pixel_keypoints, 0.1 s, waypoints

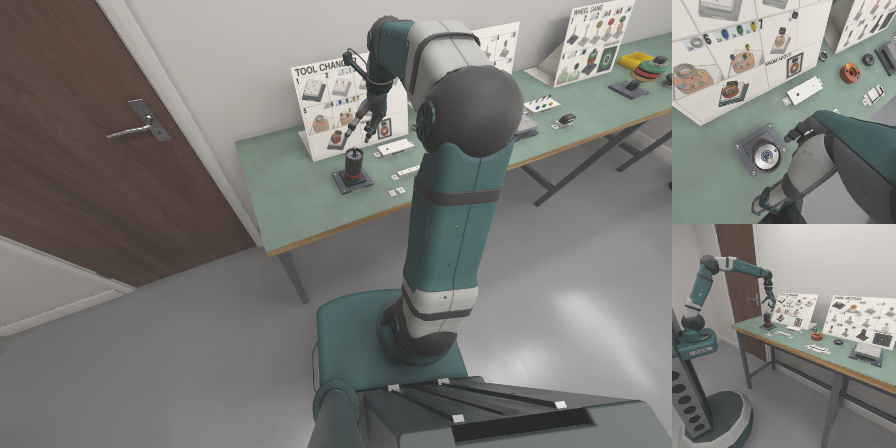R 69 -259 677, -47 73 49, 62 -12 77, 62, tips 15 -7 124, 15 96 126, 6 44 75. Base. Camera 1483, 0 -52 -85

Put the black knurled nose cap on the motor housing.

R582282464544337507557343485t500509501i500494500m500500500 B500500500
